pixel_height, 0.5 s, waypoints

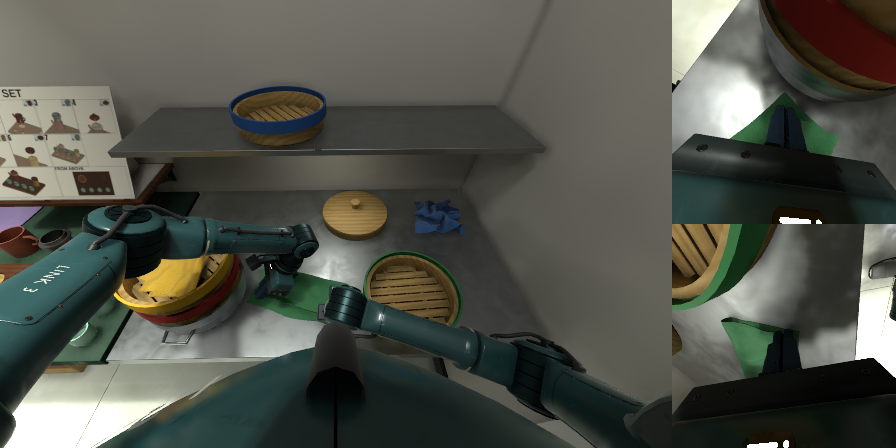R -2 593 260, -9 94 34, -5 34 -94, 2. L -197 588 321, -59 79 -18, -30 0 96, 3. Base. Head 0 46. Camera 612, 0 72 70, 100 0 0

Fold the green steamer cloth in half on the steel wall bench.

R334316019500500500510 L260292024500500500506 B500500500 E501500
